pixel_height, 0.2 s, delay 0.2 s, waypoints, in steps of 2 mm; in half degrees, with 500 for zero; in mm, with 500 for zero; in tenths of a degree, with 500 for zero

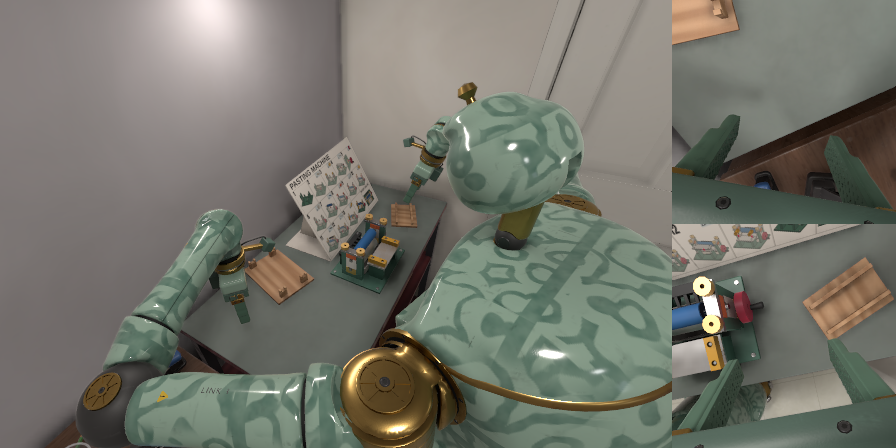R 224 523 839, -27 95 15, 50 0 86, 80. L -231 562 453, -1 100 0, 34 0 -94, 80. Base. Camera 1514, -2 61 79, 100 3 0

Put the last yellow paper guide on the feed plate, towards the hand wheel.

done
